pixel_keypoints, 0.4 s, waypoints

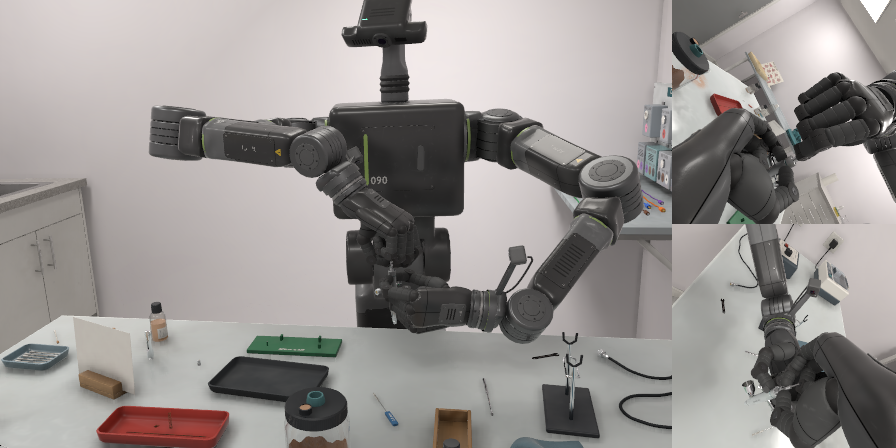R 90 74 975, 8 96 27, 92 3 -39, 0, tips 17 36 105, 19 54 107, 7 44 71, -9 40 63, -21 39 57. L 82 86 989, -71 -34 61, 70 -22 68, 0, tips 18 -36 106, 19 -55 108, 7 -45 62, -11 -43 55, -23 -42 51. Base. Camera 502, -4 -97 -24

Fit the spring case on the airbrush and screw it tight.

R551458502549566503558569496t501507497i502492496m500500495r499500495l500501496 L612625500554575500546580500t502481489i505520482m500500499r500500500l501500499
